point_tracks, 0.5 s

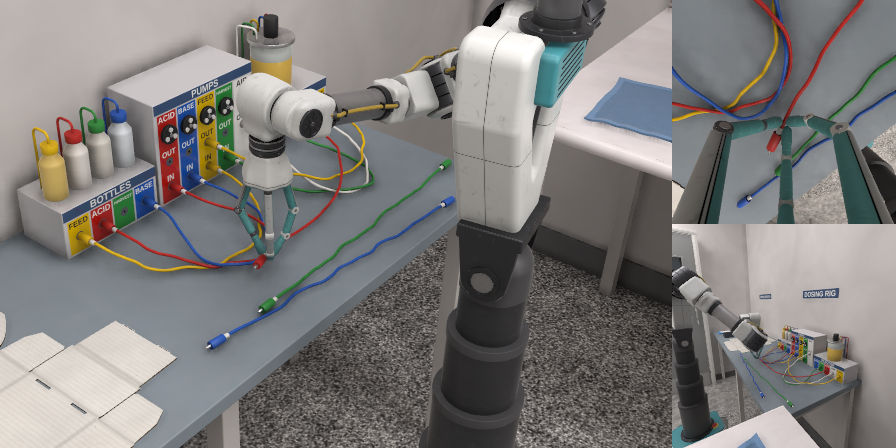R -119 48 1677, -3 83 56, 91 26 -34, 5, tips 0 -9 200, 8 5 200, -5 7 199. Base. Camera 1795, 3 -83 -55
0: (266.5, 192.1, 1.610)
1: (260.5, 248.4, 1.681)
2: (273.2, 252.3, 1.673)
3: (0.000, -0.009, 0.200)
4: (0.008, 0.005, 0.200)
5: (-0.005, 0.007, 0.199)
base: (0.000, 0.000, 0.000)

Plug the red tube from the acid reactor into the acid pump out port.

0: (256.3, 167.9, 1.617)
1: (250.4, 222.6, 1.692)
2: (257.7, 228.0, 1.681)
3: (0.000, -0.001, 0.198)
4: (-0.001, 0.000, 0.197)
5: (-0.002, 0.001, 0.197)
